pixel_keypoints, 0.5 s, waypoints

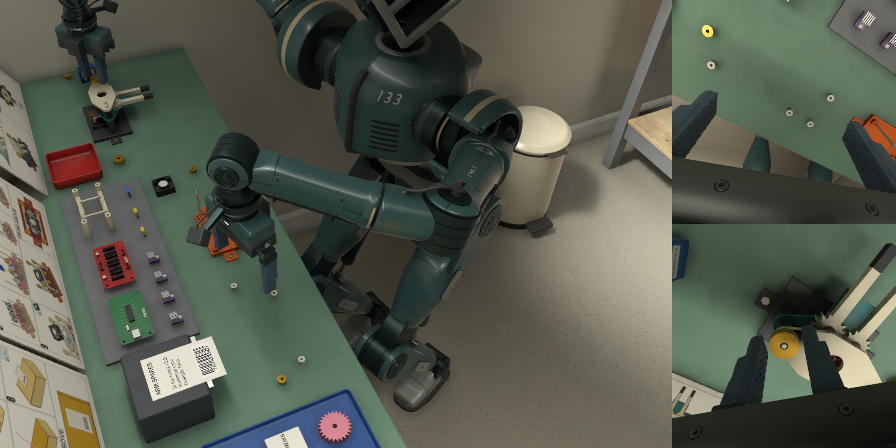R -536 -330 1595, -2 69 73, 94 26 -23, 31. L -142 60 1115, -2 69 72, -68 -54 50, 110. Base. Camera 1839, 2 -69 -72

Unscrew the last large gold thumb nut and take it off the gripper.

R247207500254275499266281501 B500500500
